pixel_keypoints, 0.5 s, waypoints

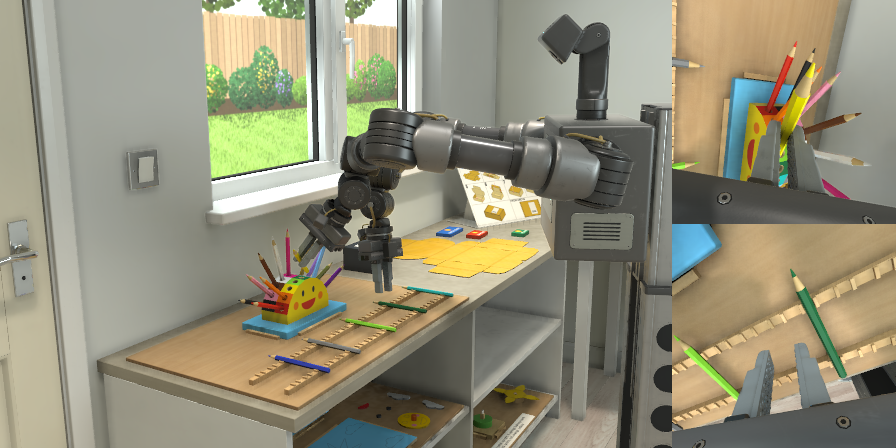R 119 158 1846, 8 100 4, 76 -9 65, 22. L -78 80 1679, -57 75 34, -65 -66 37, 9. Base. Camera 614, -2 -98 -20

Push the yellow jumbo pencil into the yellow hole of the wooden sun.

R548530511555602510563595513 L478494515446547514449556512 B500500500
